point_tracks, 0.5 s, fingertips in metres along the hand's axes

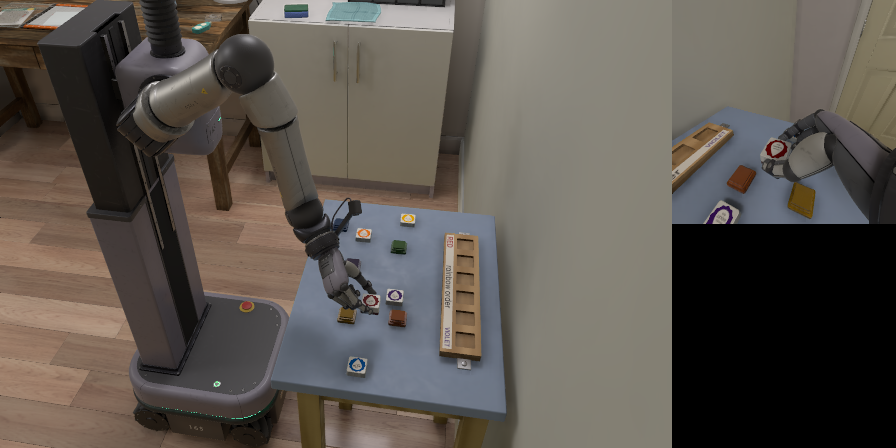R 60 138 1045, 73 61 32, -18 62 -77, 19, tips 13 17 105, 12 61 106, 5 36 59, -8 34 53. Base. Camera 851, -1 -76 -64
0: (319.5, 260.5, 1.006)
1: (369.8, 291.9, 1.059)
2: (366.9, 307.3, 1.030)
3 thumb: (0.013, 0.017, 0.105)
4 index: (0.012, 0.061, 0.106)
5 middle: (0.005, 0.036, 0.059)
6 ring: (-0.008, 0.034, 0.053)
base: (0.000, 0.000, 0.000)

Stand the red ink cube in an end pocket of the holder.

0: (373.7, 223.5, 1.078)
1: (417.0, 256.3, 1.132)
2: (415.7, 268.8, 1.103)
3 thumb: (0.013, 0.019, 0.105)
4 index: (0.012, 0.059, 0.105)
5 middle: (0.005, 0.036, 0.061)
6 ring: (-0.009, 0.034, 0.053)
